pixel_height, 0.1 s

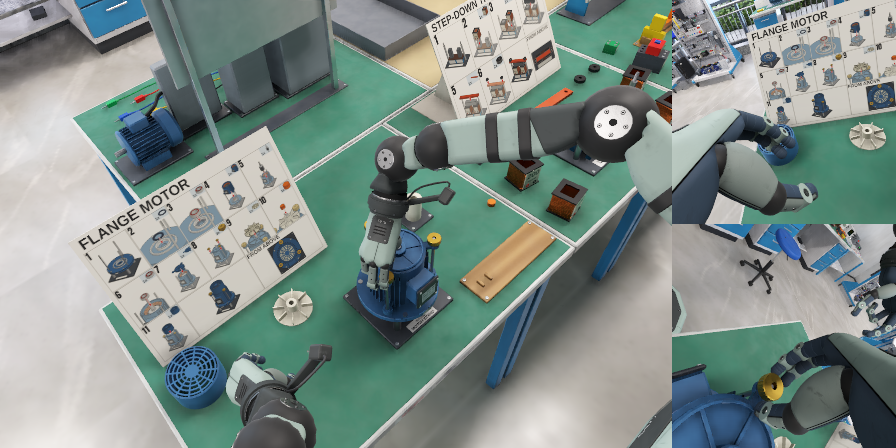R 14 715 476, -1 100 1, -40 1 -92, 27, tips 12 20 105, 20 59 105, 5 59 105, -8 34 55. L -155 673 293, 21 86 47, 91 0 -41, 38, tips 13 -14 104, 20 -65 106, 5 -65 106, -8 -34 56. Base. Camera 902, -7 77 64, 100 10 0

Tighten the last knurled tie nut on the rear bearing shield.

R385273187500447499498t500502500i500500500m501499500r500500500 L273371229500500500499t500500500i500500500m500500500r500500500 B500500500
